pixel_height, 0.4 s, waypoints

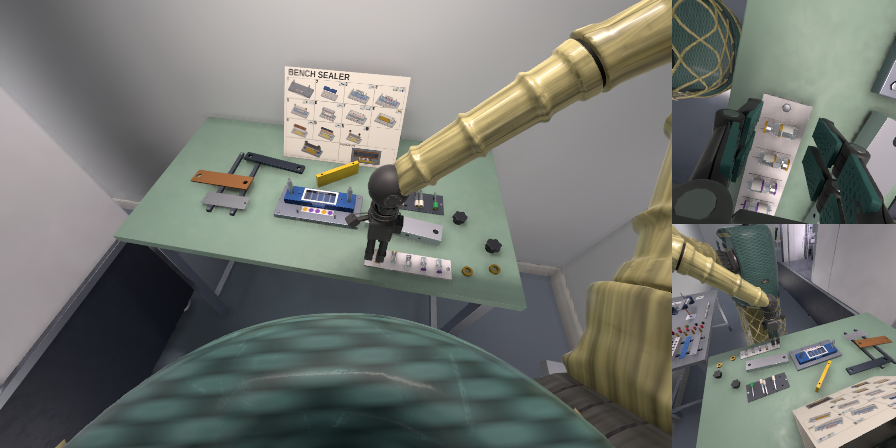R 107 629 385, 0 100 0, 20 0 98, 52. Base. Head -3 54. Camera 695, 0 81 59, 100 0 0

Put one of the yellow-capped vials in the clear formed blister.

R373251036499498500500 B500500500
